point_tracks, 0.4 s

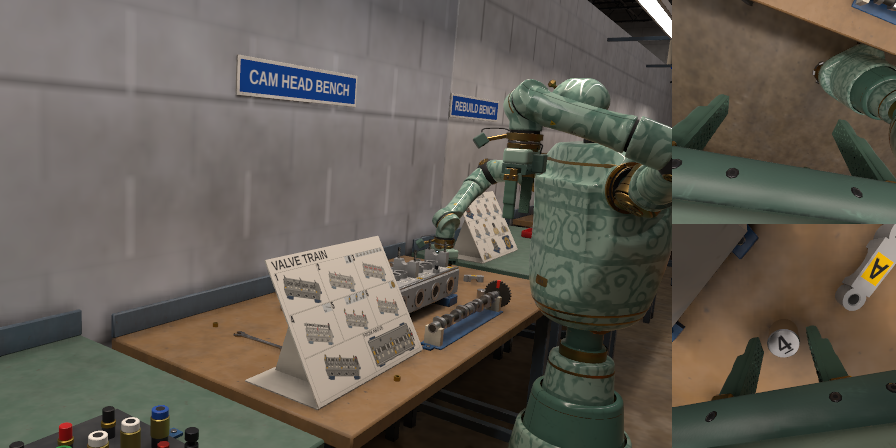R 354 197 2049, -6 98 16, -41 -17 90, 47. L 361 -29 1208, -6 98 16, 51 -11 85, 110. Base. Camera 534, 6 -99 -16
0: (442.7, 246.4, 2.029)
1: (445.1, 283.6, 2.019)
2: (434.0, 278.5, 2.079)
10: (522.2, 148.3, 1.189)
11: (523.6, 205.8, 1.264)
12: (506.8, 211.8, 1.153)
base: (0.000, 0.000, 0.000)

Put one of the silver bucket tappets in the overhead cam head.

0: (442.6, 246.5, 2.029)
1: (441.0, 281.9, 2.040)
2: (437.7, 280.4, 2.058)
10: (522.1, 148.4, 1.189)
11: (523.6, 205.9, 1.264)
12: (506.8, 211.8, 1.153)
